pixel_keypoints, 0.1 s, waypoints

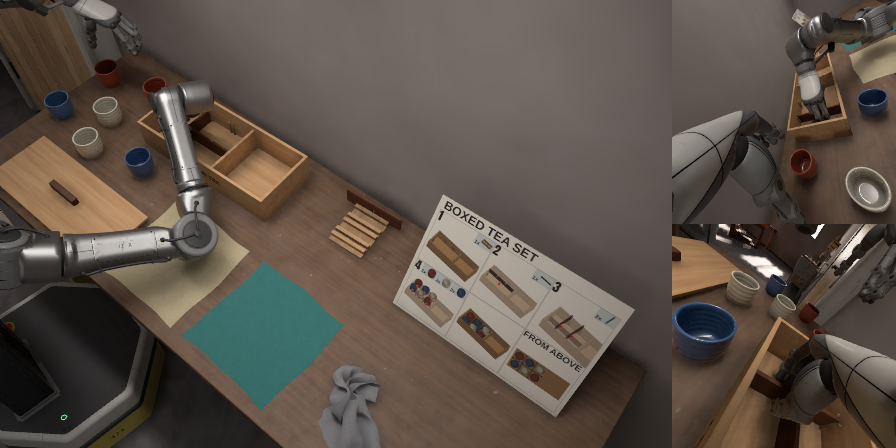R -424 -246 1701, 2 54 84, -74 -56 38, 25, tips 15 30 135, 26 72 135, 7 71 135, -11 44 71. L -597 -473 1664, 2 56 83, -99 -11 10, 104, tips 9 10 133, 25 -112 135, 6 -113 135, -11 -113 131. Base. Camera 1300, -2 -56 -83

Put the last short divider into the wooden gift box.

R331297474348353474335339476t500500500i500500500m500500500r500500500 L263180500
